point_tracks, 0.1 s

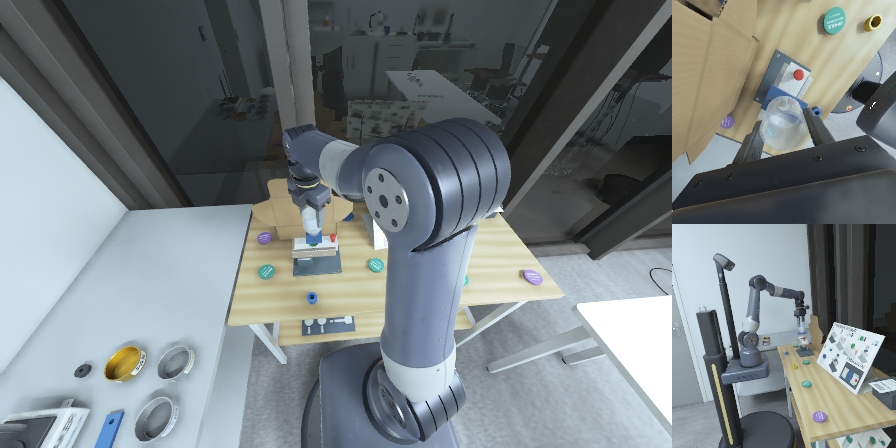R -68 -18 637, 1 67 74, 77 47 -44, 55. Base. Camera 1497, 0 -67 -74
0: (306.7, 182.6, 0.549)
1: (301.7, 210.7, 0.654)
2: (320.7, 222.9, 0.621)
base: (0.000, 0.000, 0.000)

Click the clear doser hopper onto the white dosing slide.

0: (305.9, 189.3, 0.564)
1: (301.9, 216.4, 0.667)
2: (318.0, 227.1, 0.638)
base: (0.000, 0.000, 0.001)
